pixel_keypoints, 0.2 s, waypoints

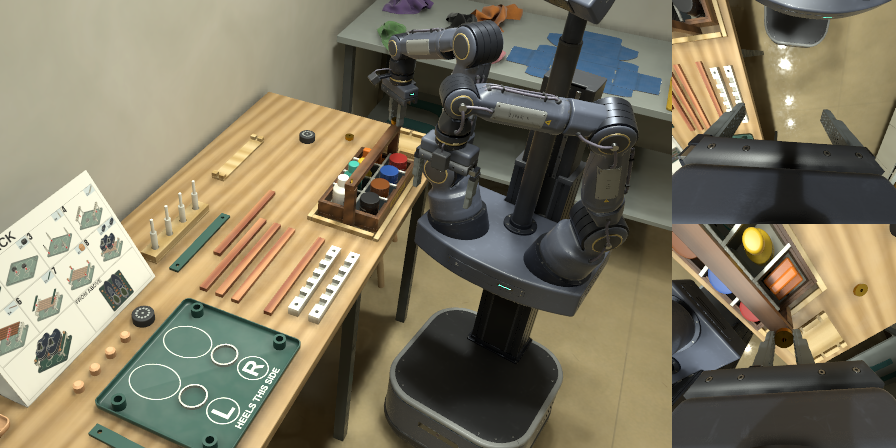R 172 -300 1991, -5 78 63, -52 -56 65, 25. L 223 -69 1462, -5 78 63, 81 40 -43, 110. Base. Camera 1175, 5 -78 -63

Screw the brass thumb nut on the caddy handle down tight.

R563286500563350496555334504 L613377500 B500500500
